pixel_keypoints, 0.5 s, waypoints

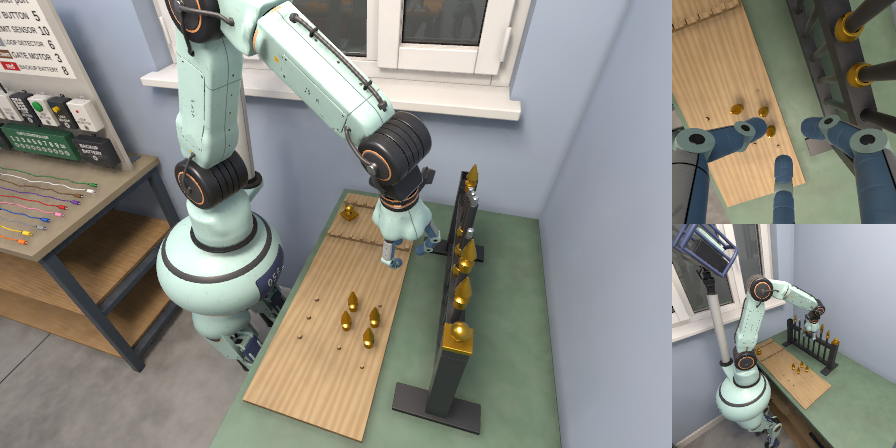R 129 48 684, 20 59 78, 39 68 -62, 36, tips 0 -26 146, 23 13 146, -23 13 147. Base. Camera 787, -5 -74 -67

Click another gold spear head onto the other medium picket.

R516525682531552653523588663t500499500i500500500m499500499 B500500500
